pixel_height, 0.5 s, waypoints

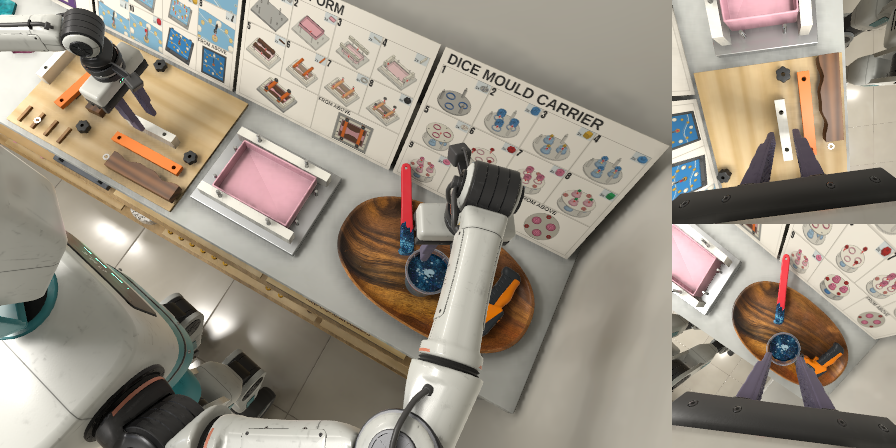R 178 751 211, 0 100 0, 100 0 -2, 45. L -425 884 558, 0 100 0, -48 0 -88, 32. Base. Camera 962, 0 94 33, 100 0 0

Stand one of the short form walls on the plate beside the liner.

R440251212 L148124049500500500500 B500500500
